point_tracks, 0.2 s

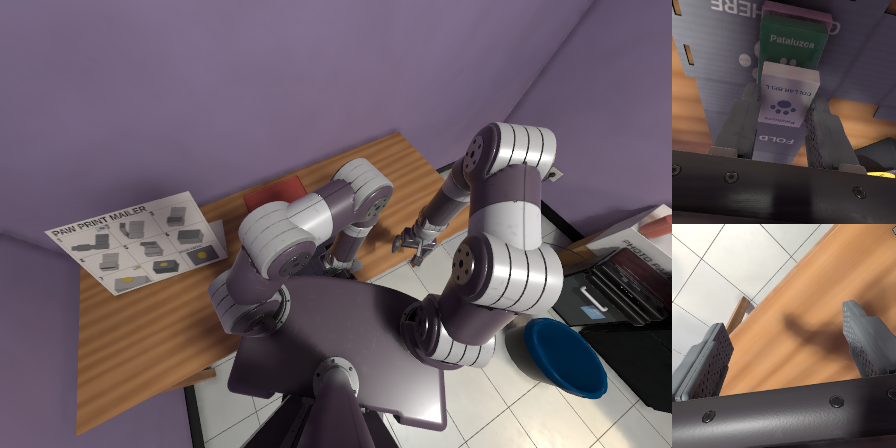R 255 93 782, 0 48 88, -99 -13 7, 94. L -23 128 838, -18 18 97, -88 41 -24, 40. Base. Camera 1595, 0 -48 -88
0: (419.5, 234.8, 0.677)
1: (424.8, 251.8, 0.778)
2: (391.7, 247.4, 0.786)
10: (334.4, 256.1, 0.722)
11: (321.7, 260.8, 0.831)
12: (335.8, 253.7, 0.845)
base: (0.000, 0.000, 0.000)

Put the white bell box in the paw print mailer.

0: (419.5, 234.8, 0.677)
1: (424.8, 251.8, 0.778)
2: (391.7, 247.4, 0.787)
10: (334.1, 258.5, 0.739)
11: (323.0, 262.2, 0.849)
12: (334.6, 256.3, 0.861)
base: (0.000, 0.000, -0.001)
